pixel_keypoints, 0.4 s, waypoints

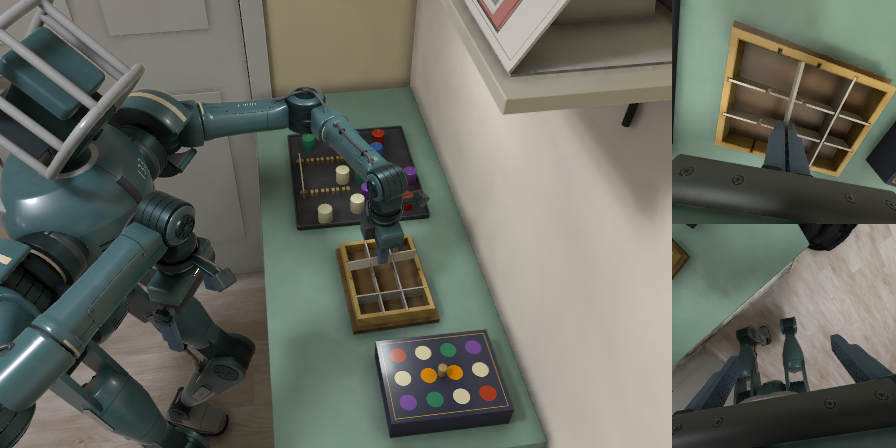R -221 138 950, 1 70 71, -30 68 -66, 110. L 97 69 1283, 1 70 72, 25 69 -68, 1. Base. Camera 1865, -1 -70 -71

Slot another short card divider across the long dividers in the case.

R343555500376584500338681500 L551500496550564497548556494 B500500500
